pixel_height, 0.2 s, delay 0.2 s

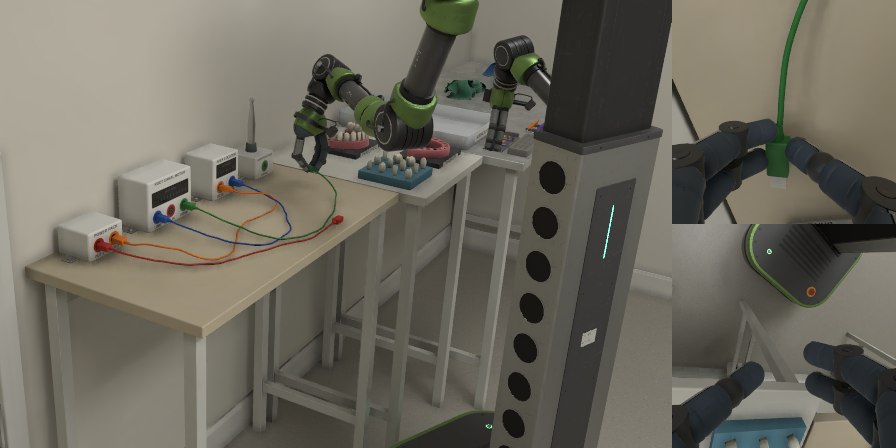R 430 645 2115, -14 94 -30, -10 -31 -94, 27, tips 0 -22 146, 12 22 147, -12 21 147. L -26 712 2070, 4 99 11, -73 10 -68, 7, tips 0 9 144, 12 -13 146, -12 -17 147. Base. Camera 769, 2 39 92, 100 -5 0

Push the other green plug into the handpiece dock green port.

R491143123t500500500i500500500m500500500 L281166040501474499493t500482491i500514494m500518493 B500500500
